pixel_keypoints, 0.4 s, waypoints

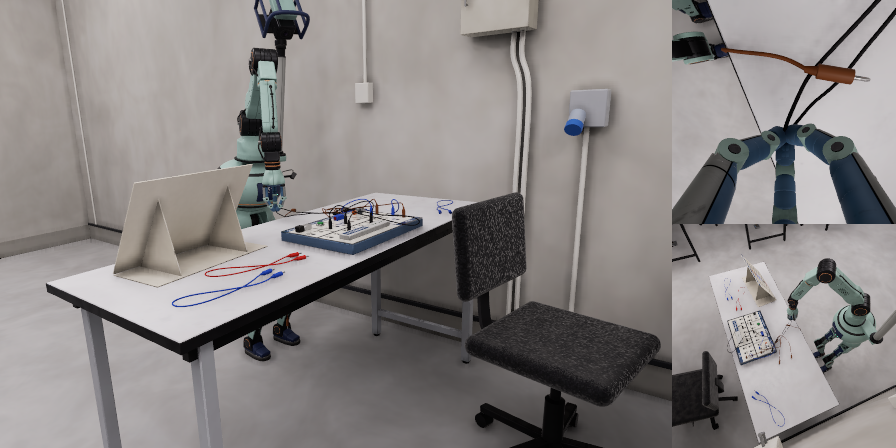R -236 -64 1881, 3 97 24, 11 23 -97, 0, tips 0 -5 148, 7 4 147, -6 5 147. Base. Camera 1174, -3 -97 -23

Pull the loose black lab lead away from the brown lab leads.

R437429500t500512493i487492492m512491491
